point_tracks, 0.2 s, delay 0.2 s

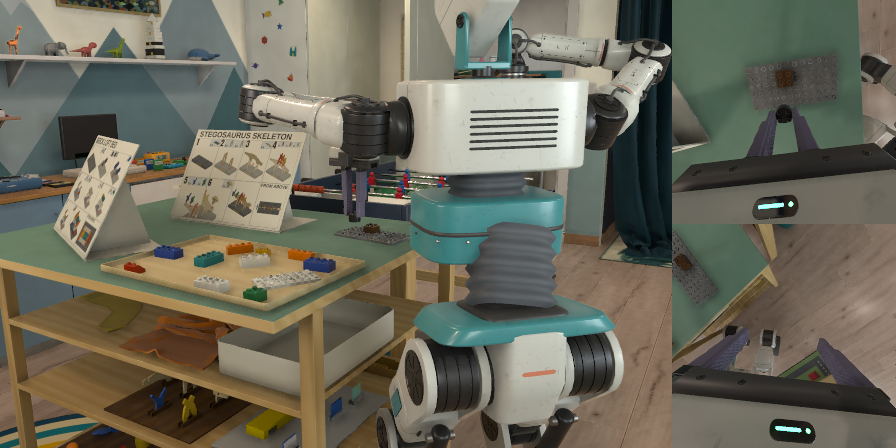R 438 -190 1576, 2 98 22, 98 -5 18, 128. L 48 -32 1631, 1 98 21, 77 13 -63, 29. Base. Camera 394, -2 -98 -22
0: (511.4, 99.0, 1.549)
1: (481.5, 148.6, 1.563)
2: (536.4, 146.6, 1.589)
10: (352.9, 164.6, 1.605)
11: (360.8, 211.6, 1.615)
12: (345.9, 209.5, 1.646)
base: (0.000, 0.000, 0.000)

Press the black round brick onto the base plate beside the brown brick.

0: (511.3, 99.0, 1.549)
1: (481.4, 148.6, 1.563)
2: (536.4, 146.6, 1.589)
10: (358.5, 169.1, 1.610)
11: (364.9, 215.7, 1.624)
12: (353.1, 213.9, 1.649)
